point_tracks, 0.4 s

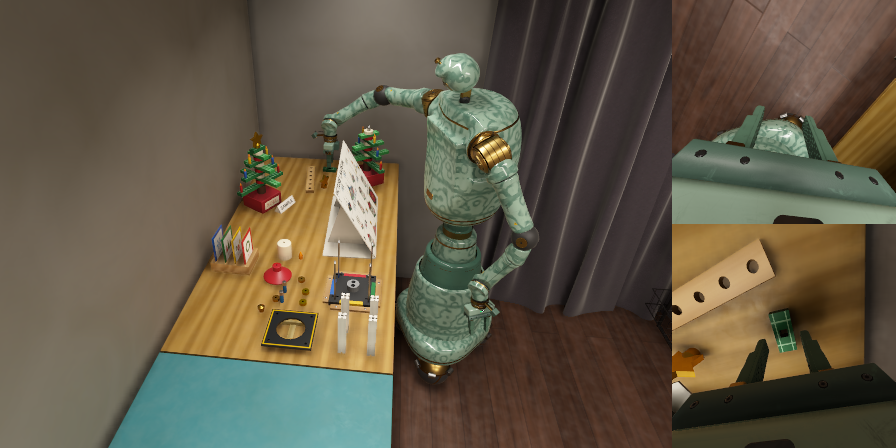R -30 -311 2456, -1 83 55, 19 -54 82, 46. L 576 428 1963, 9 91 41, -97 17 -18, 54. Base. Camera 1954, 0 -83 -56
0: (329.2, 139.5, 2.389)
1: (327.8, 164.4, 2.429)
2: (330.3, 158.7, 2.482)
10: (478.4, 303.8, 1.914)
11: (469.1, 330.8, 1.957)
12: (485.8, 326.9, 1.970)
base: (0.000, 0.000, 0.000)

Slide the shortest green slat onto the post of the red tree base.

0: (328.9, 144.5, 2.404)
1: (327.5, 169.1, 2.444)
2: (330.0, 163.4, 2.498)
